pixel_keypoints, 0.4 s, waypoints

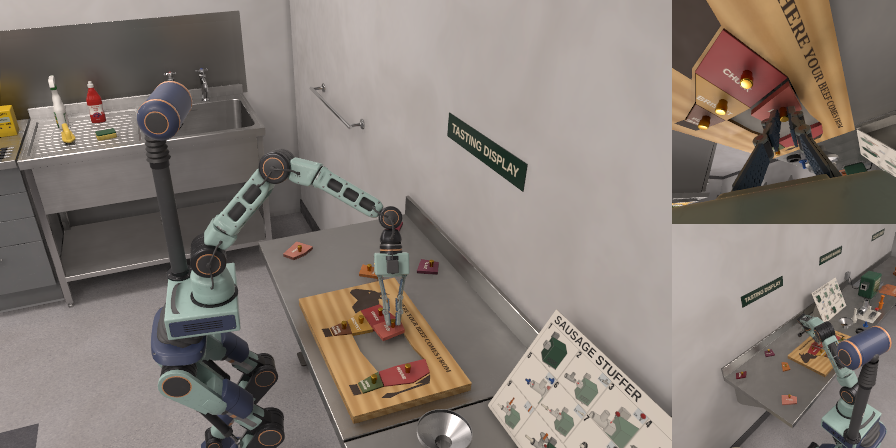R 160 263 1661, 3 100 0, 100 -3 -1, 15. Base. Camera 1142, -2 -86 -50

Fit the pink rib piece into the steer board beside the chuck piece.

R554579504550643504560643504 B500500500
